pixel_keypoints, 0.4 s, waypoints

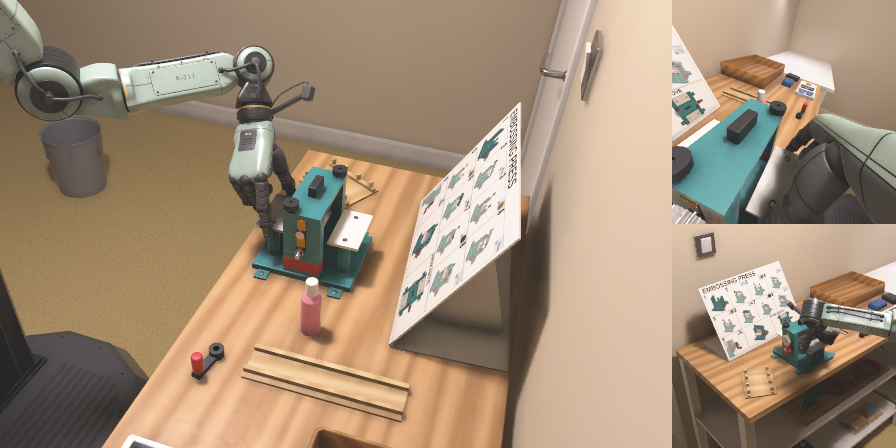R -105 -25 1146, 28 81 52, -30 59 -75, 72, tips 19 -7 149, 19 116 151, 8 54 76, -13 52 68. Camera 774, 5 -79 -61

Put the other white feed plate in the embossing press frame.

R420394500452456502432502498t500494499i500507498m500499505r500498505
